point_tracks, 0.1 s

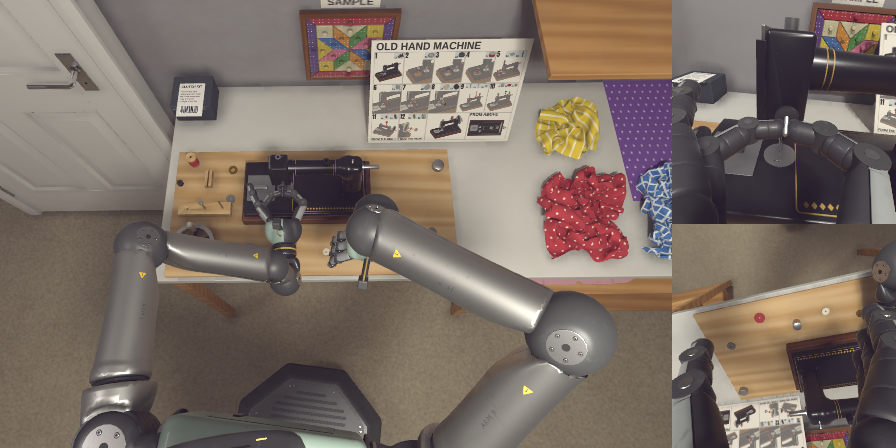R 66 69 948, 1 34 94, -99 -11 5, 126, tips 0 -75 145, 23 74 147, 0 74 147, -23 74 147. L -138 -87 1155, -7 -95 29, 100 -7 1, 0, tips 0 11 128, 23 -78 145, 0 -6 130, -23 -77 145. Base. Camera 1199, -1 -34 -94
0: (370.2, 238.1, 0.835)
1: (401.2, 259.9, 0.944)
2: (332.1, 251.7, 0.952)
3: (0.000, -0.075, 0.145)
4: (0.023, 0.074, 0.147)
5: (0.000, 0.074, 0.147)
6: (-0.023, 0.074, 0.147)
10: (282.8, 233.9, 1.120)
11: (285.0, 188.7, 1.155)
12: (277.3, 189.2, 1.155)
13: (0.000, 0.011, 0.128)
14: (0.023, -0.078, 0.145)
15: (0.000, -0.006, 0.130)
16: (-0.023, -0.077, 0.145)
base: (0.000, 0.000, 0.000)

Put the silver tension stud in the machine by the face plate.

0: (370.1, 238.0, 0.836)
1: (401.1, 259.9, 0.944)
2: (332.1, 251.8, 0.952)
10: (283.0, 231.7, 1.122)
11: (285.3, 186.6, 1.157)
12: (277.5, 187.2, 1.156)
13: (0.000, 0.006, 0.125)
15: (0.000, 0.002, 0.125)
